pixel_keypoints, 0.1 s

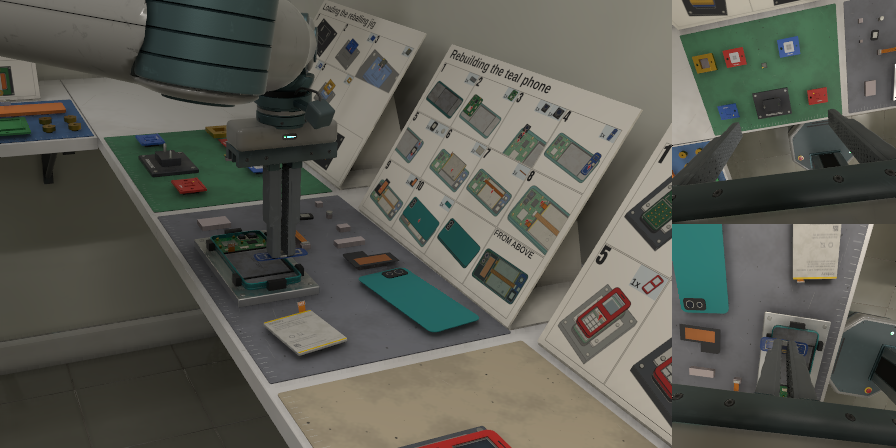R -71 27 1079, -4 92 38, -91 13 -40, 8. L -260 -326 1409, -4 93 38, 39 36 -85, 128. Base. Camera 1314, 4 -93 -38

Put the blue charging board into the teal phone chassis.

R437415490444547489426550491 L344118500356221500336199500 B500500500
